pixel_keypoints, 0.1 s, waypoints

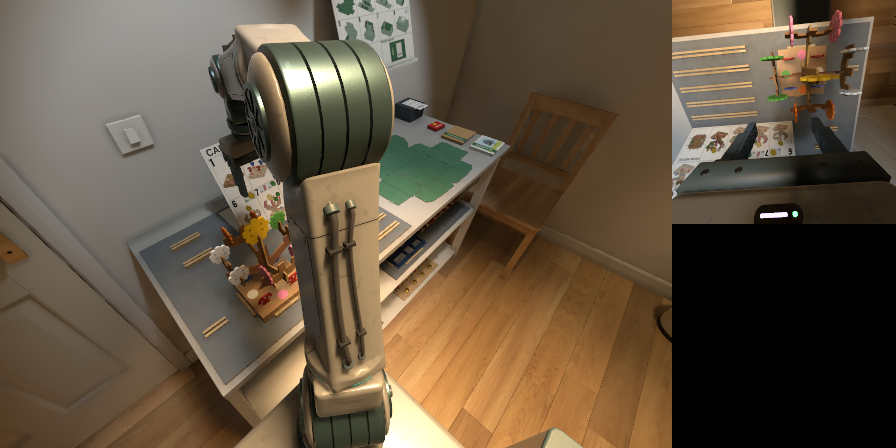R -171 -94 651, 0 71 70, -71 50 -50, 78. Base. Camera 684, 0 -71 -70

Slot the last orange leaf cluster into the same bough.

R441348475471408491425445465 B500500499
